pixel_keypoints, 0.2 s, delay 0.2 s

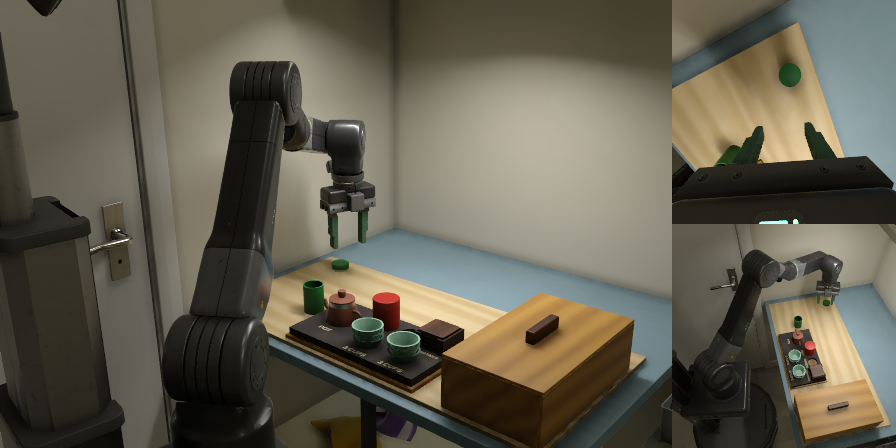R 27 34 1582, 1 94 33, 89 -16 43, 57. Base. Camera 641, -3 -95 -32

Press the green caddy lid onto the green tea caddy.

R502457552488536551519527550 B500500500
